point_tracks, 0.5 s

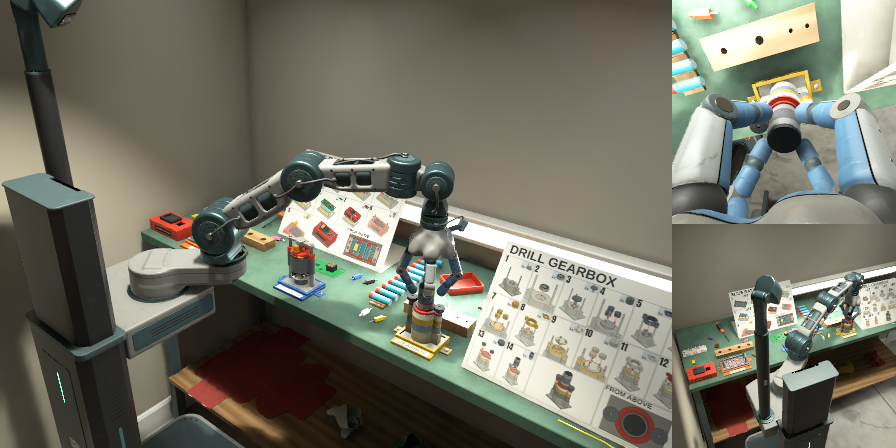R 211 148 1247, -1 91 41, -15 41 -90, 44, tips 0 -30 157, 30 0 157, 0 32 157, -32 0 157. Base. Camera 791, 1 -91 -41
0: (431.1, 240.4, 1.197)
1: (426.7, 280.3, 1.275)
2: (426.7, 294.5, 1.218)
3: (0.000, -0.030, 0.157)
4: (0.030, 0.000, 0.157)
5: (0.000, 0.032, 0.157)
6: (-0.032, 0.000, 0.157)
base: (0.000, 0.000, 0.000)

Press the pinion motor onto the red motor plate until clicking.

0: (431.3, 237.7, 1.194)
1: (426.8, 277.2, 1.275)
2: (426.8, 292.8, 1.212)
3: (0.000, -0.035, 0.158)
4: (0.034, 0.000, 0.157)
5: (0.000, 0.035, 0.158)
6: (-0.035, 0.000, 0.157)
